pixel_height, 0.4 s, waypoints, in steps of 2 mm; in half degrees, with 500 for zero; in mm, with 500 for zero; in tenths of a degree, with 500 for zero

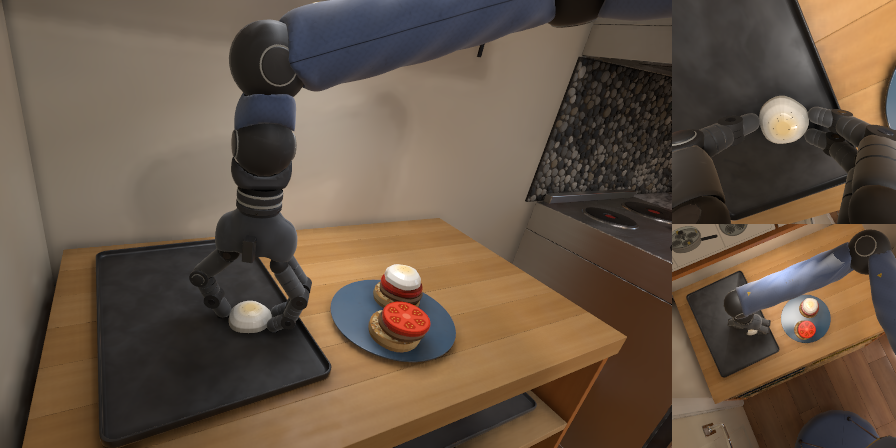R -75 385 480, -1 100 1, 100 1 -6, 58, tips 0 -42 167, 15 39 167, -15 39 167. Base. Camera 1282, 6 41 91, 99 -14 0

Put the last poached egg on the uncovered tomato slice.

R250319443500500499491t500505493i500496494m500496493
